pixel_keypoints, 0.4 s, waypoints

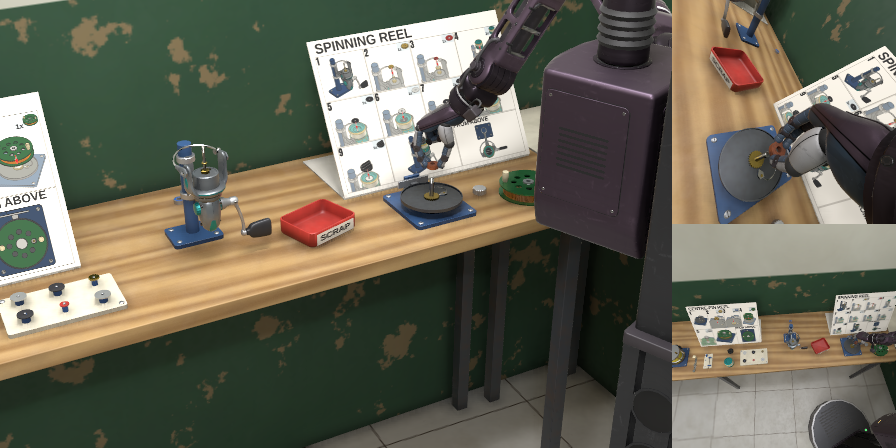R 174 -113 1804, 2 88 48, -90 -19 38, 15, tips 12 25 104, 20 52 105, 6 52 105, -8 35 47, -18 35 43. Base. Camera 1620, -2 -88 -48

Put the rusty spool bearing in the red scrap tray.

R599312500602407502592404498t501511497i499493498m500495498r500501499l501499501 B501501500
